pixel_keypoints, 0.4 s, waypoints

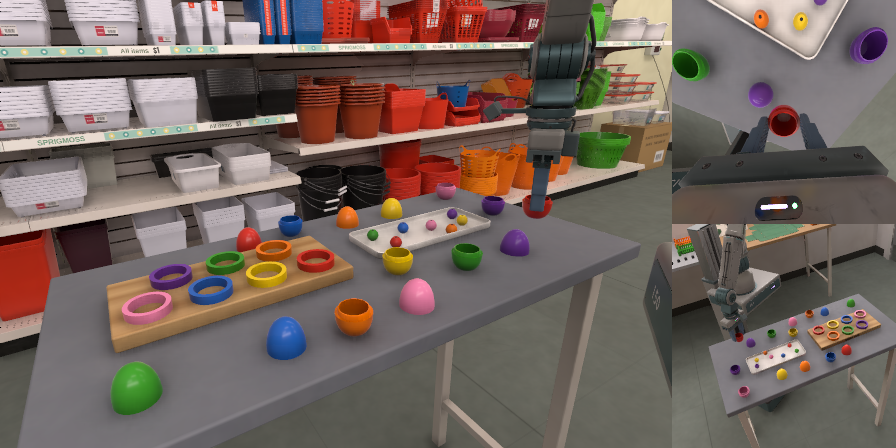R 343 -43 693, 5 93 36, 47 -34 82, 44. Base. Camera 304, -4 -93 -36

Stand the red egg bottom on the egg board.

R629357448619478452627461450
